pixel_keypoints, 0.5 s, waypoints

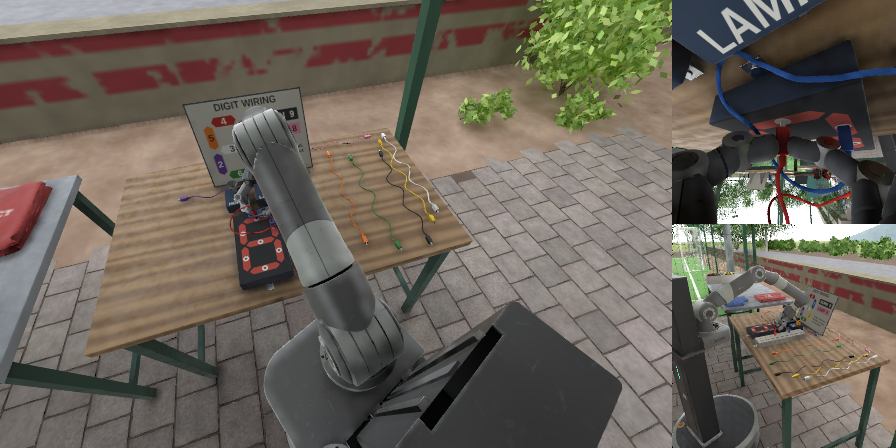R -276 -32 898, -17 97 17, 96 20 -19, 7, tips 0 -17 157, 30 126 155, 0 13 159, -30 126 155. Base. Head -41 53. Camera 1559, 0 -60 -80

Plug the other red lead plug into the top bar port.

R424437510418488509422489511t500522485i500500500m500466473r500500500 B500500500
